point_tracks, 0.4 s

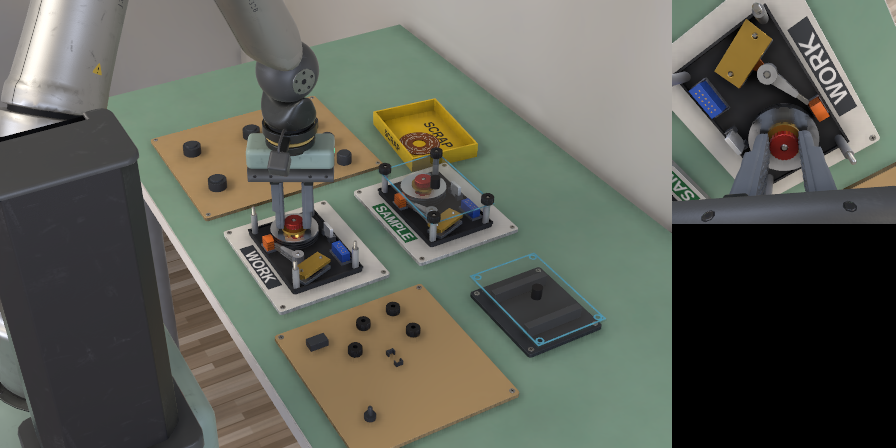R -57 -9 1362, 1 80 60, -100 -1 2, 25. Base. Camera 1657, -2 -80 -60
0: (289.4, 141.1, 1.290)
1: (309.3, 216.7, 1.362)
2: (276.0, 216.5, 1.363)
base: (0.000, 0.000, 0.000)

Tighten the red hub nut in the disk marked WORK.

0: (289.9, 140.9, 1.290)
1: (301.5, 223.6, 1.349)
2: (286.0, 209.4, 1.376)
